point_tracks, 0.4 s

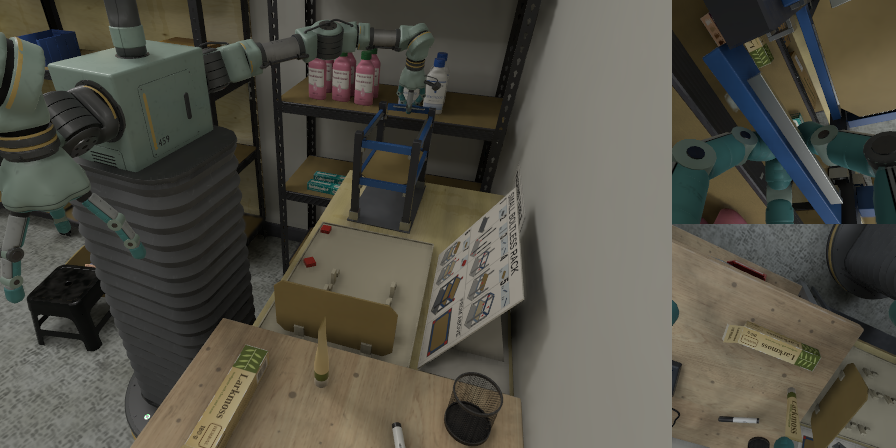R -353 39 567, -3 82 57, 39 -51 77, 142, tips 0 -82 147, 71 41 147, -71 41 147. L 253 -402 1458, 1 66 75, -21 73 -65, 9, tips 0 17 145, 6 -8 142, -6 -8 142. Base. Camera 781, 3 -82 -57
0: (40.3, 172.9, 0.499)
1: (14.5, 290.6, 0.505)
2: (119.8, 221.6, 0.630)
3: (0.000, -0.082, 0.147)
4: (0.071, 0.041, 0.147)
5: (-0.071, 0.041, 0.147)
10: (412.6, 74.4, 1.368)
11: (407.9, 109.0, 1.448)
12: (408.7, 104.3, 1.467)
13: (0.000, 0.017, 0.145)
14: (0.006, -0.008, 0.142)
15: (-0.006, -0.008, 0.142)
base: (0.000, 0.000, 0.000)

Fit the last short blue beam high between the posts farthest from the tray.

0: (39.8, 172.6, 0.500)
1: (14.2, 290.3, 0.506)
2: (119.6, 221.3, 0.630)
10: (409.9, 75.3, 1.363)
11: (405.7, 109.2, 1.446)
12: (406.6, 106.0, 1.458)
13: (0.000, 0.002, 0.137)
14: (-0.005, 0.003, 0.133)
15: (0.005, 0.003, 0.133)
